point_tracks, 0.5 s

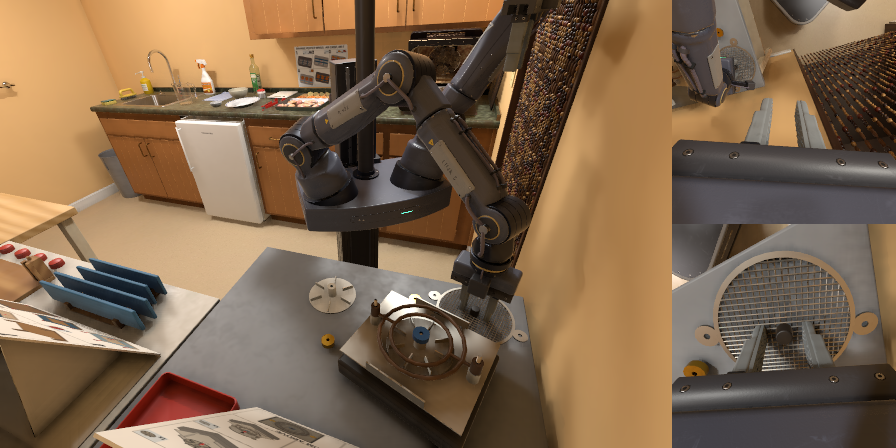R 291 178 640, 6 83 56, 77 32 -56, 38. L 319 -289 549, 6 83 56, 64 -47 62, 24. Base. Camera 539, -6 -83 -56
0: (486.9, 264.9, 0.573)
1: (460.6, 301.7, 0.656)
2: (489.2, 314.9, 0.623)
10: (533.1, -23.9, 0.482)
11: (516.4, 59.9, 0.563)
12: (509.5, 63.5, 0.535)
base: (0.000, 0.000, 0.000)

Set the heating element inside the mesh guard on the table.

0: (485.5, 246.2, 0.543)
1: (458.1, 287.2, 0.626)
2: (488.0, 300.3, 0.594)
10: (533.0, -24.0, 0.482)
11: (516.4, 59.9, 0.562)
12: (509.5, 63.4, 0.535)
